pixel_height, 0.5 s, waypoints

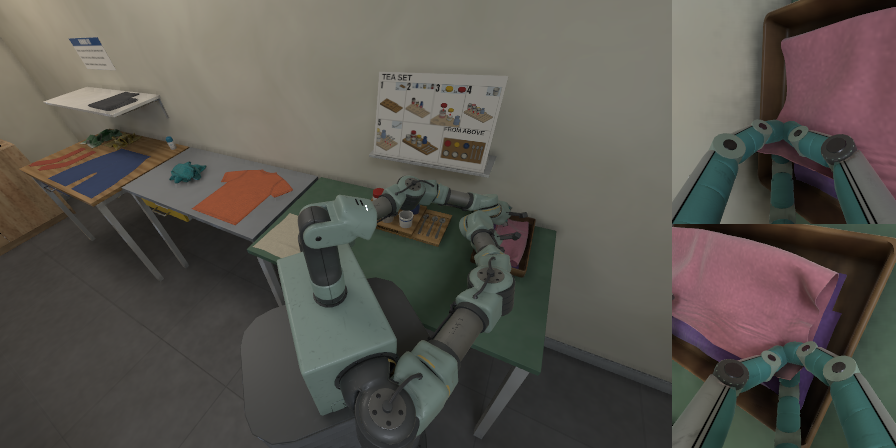R 457 852 736, 48 83 26, -55 53 -65, 0, tips 0 -4 148, 8 2 148, -4 8 148. L 565 849 909, 59 68 44, 10 48 -87, 0, tips 0 5 148, 6 -3 148, -7 -7 149. Base. Camera 892, -8 66 75, 99 13 0

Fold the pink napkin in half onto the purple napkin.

R491252038498498499500t500504496i492497494m503492495 L502216042501500501500t500495495i494503494m508507493 B500500500
